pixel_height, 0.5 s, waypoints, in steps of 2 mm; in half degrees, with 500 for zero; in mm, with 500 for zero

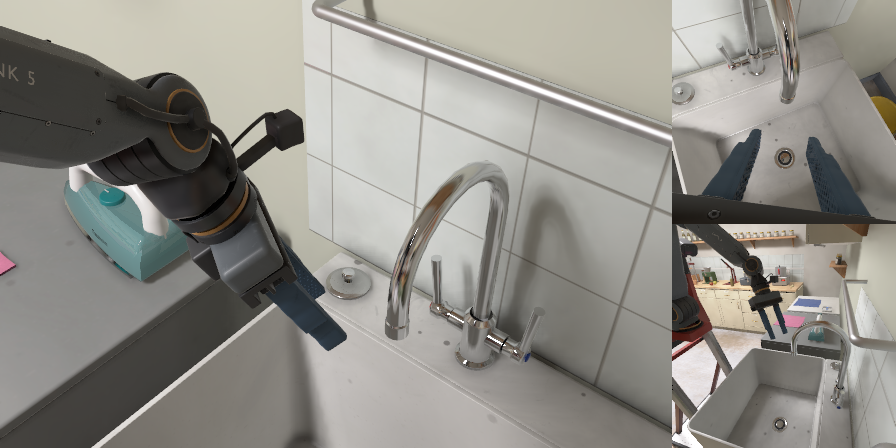R -18 559 541, 46 87 16, 33 0 -94, 55. Camera 1685, 0 64 77, 100 0 0

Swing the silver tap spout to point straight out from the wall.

R283314571500491503500
